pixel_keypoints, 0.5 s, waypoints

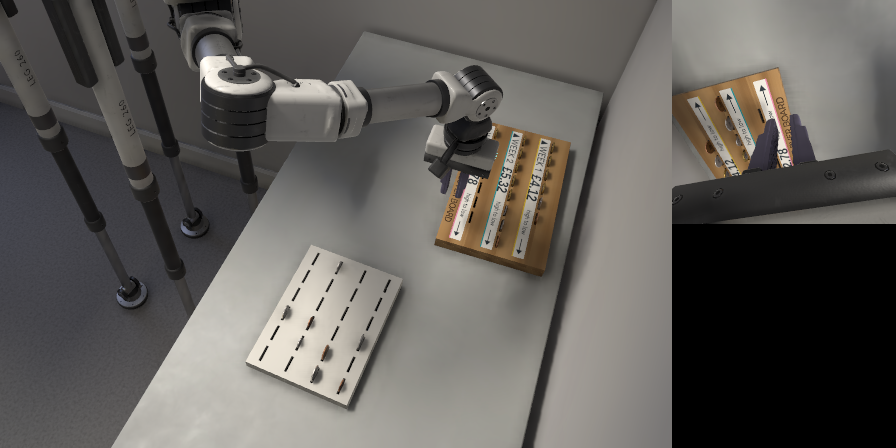R 207 -64 1122, 0 58 81, -93 -30 22, 16. Base. Camera 978, 0 -59 -81

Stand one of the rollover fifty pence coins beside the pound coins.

R567508414570575422550565423 B500500500
